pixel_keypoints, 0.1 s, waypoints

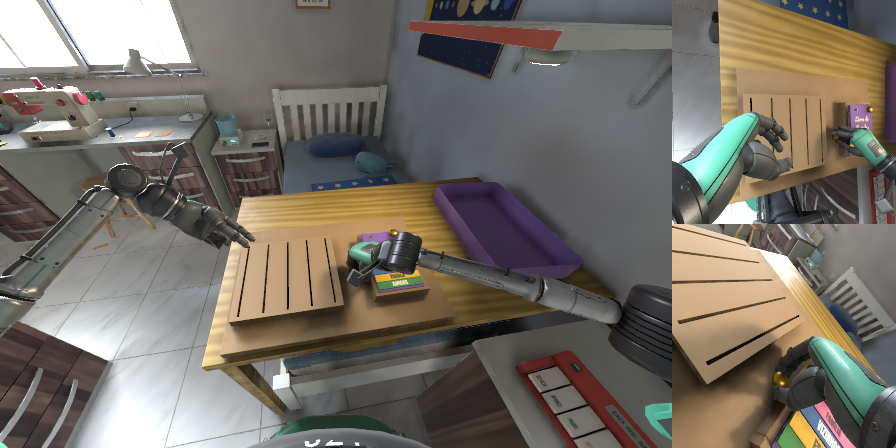R 63 140 615, 1 72 69, -53 -59 62, 17, tips 15 29 124, 24 61 126, 6 61 125, -10 40 63, -21 39 56. L -206 35 502, 82 57 5, 12 -7 -99, 21, tips 11 -37 124, 21 -80 125, 4 -67 125, -10 -40 66, -22 -39 59. Base. Head -2 41. Camera 558, 0 -73 -68

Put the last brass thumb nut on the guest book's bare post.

R525526482525574492520565478t502520494i498489497m500492497r500500499l501500499 L363476501t500500500i499500500r500500500l500500501 B500500500 E502499
